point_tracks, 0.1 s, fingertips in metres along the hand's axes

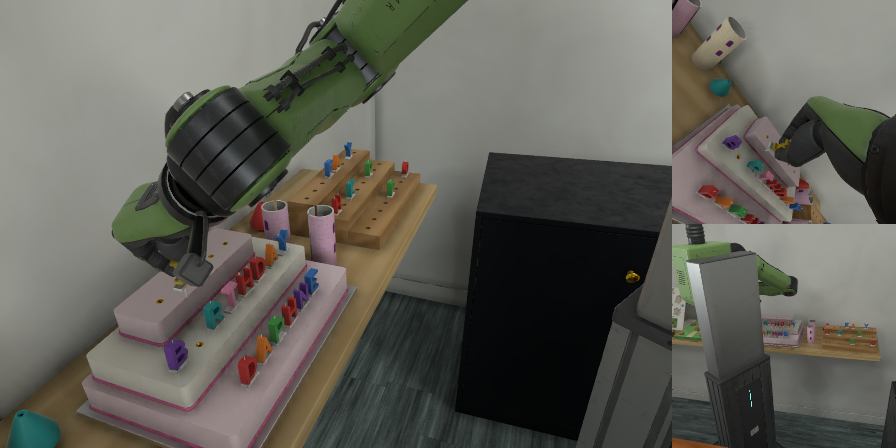R -166 48 519, 6 57 82, -96 -20 22, 0, tips 15 37 124, 16 58 125, 7 45 65, -10 42 57. Base. Camera 478, -4 -88 -48
0: (133.9, 200.2, 0.420)
1: (187.7, 270.2, 0.516)
2: (171.1, 266.0, 0.521)
3 thumb: (0.015, 0.037, 0.124)
4 index: (0.016, 0.058, 0.125)
5 middle: (0.007, 0.045, 0.065)
6 ring: (-0.010, 0.042, 0.057)
base: (0.000, 0.000, 0.000)

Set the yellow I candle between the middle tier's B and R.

0: (134.0, 209.5, 0.427)
1: (189.6, 278.4, 0.522)
2: (173.5, 274.0, 0.527)
3 thumb: (0.016, 0.044, 0.122)
4 index: (0.017, 0.051, 0.123)
6 ring: (-0.010, 0.041, 0.058)
